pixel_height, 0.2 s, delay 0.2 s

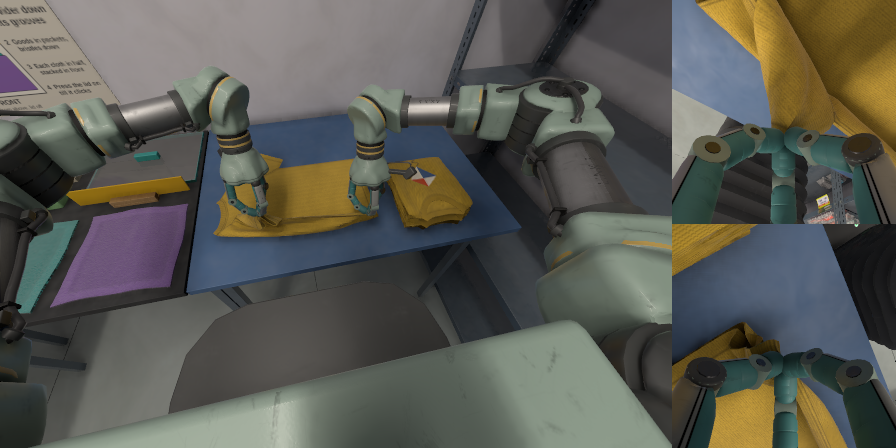R 83 494 393, 6 96 -27, -75 -14 -65, 0, tips 0 -8 143, 5 3 142, -7 5 142. L -181 445 351, 6 96 -26, 29 24 93, 0, tips 0 8 143, 6 -4 143, -4 -3 142. Base. Head -12 54. Camera 550, 0 82 58, 100 0 0

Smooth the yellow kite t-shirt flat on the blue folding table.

R369214057511500502515t500518489i479488482m523486482 L258228105510500502517t500482488i477514481m522513482 B500500500 E499500
